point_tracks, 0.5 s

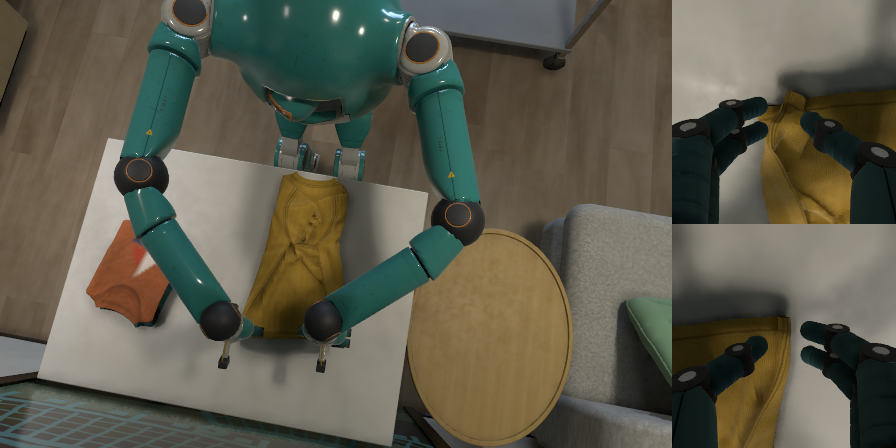R -221 245 1093, -5 30 95, -100 -10 -2, 27, tips 0 -22 145, 12 21 146, -12 22 146. L -24 255 1085, -1 34 94, -99 -14 4, 26, tips 0 22 145, 12 -21 147, -12 -21 147. Base. Camera 1179, -1 -21 -98
0: (229.7, 325.5, 0.979)
1: (248.4, 331.2, 1.094)
2: (228.0, 329.4, 1.093)
3: (0.000, -0.022, 0.145)
4: (0.012, 0.021, 0.146)
5: (-0.012, 0.022, 0.146)
10: (323.6, 328.7, 0.972)
11: (314.3, 334.4, 1.086)
12: (334.5, 337.4, 1.084)
13: (0.000, 0.022, 0.145)
14: (0.012, -0.021, 0.147)
15: (-0.012, -0.021, 0.147)
base: (0.000, 0.000, 0.000)

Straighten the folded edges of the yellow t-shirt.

0: (230.2, 327.2, 0.985)
1: (248.7, 332.1, 1.101)
2: (227.4, 330.1, 1.099)
3: (0.000, -0.024, 0.145)
4: (0.012, 0.022, 0.146)
10: (322.1, 330.1, 0.979)
11: (313.0, 335.4, 1.093)
12: (333.2, 338.9, 1.090)
13: (0.000, 0.022, 0.146)
14: (0.012, -0.022, 0.146)
